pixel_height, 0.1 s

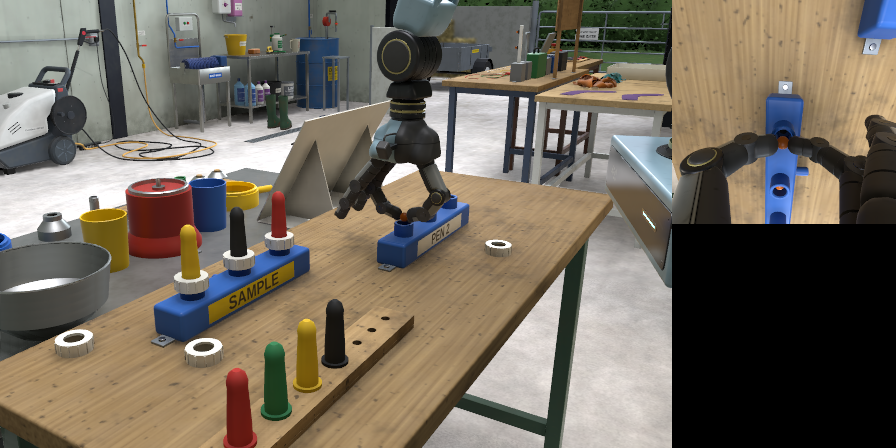R 119 350 1089, 0 100 -1, -85 0 53, 10, tips 0 -19 158, 30 110 169, 0 15 160, -30 110 169. Base. Camera 425, 0 31 95, 100 0 0

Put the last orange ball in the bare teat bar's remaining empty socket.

R402218073500500500490t500502500i500500500m500497499r500500500 B500500500
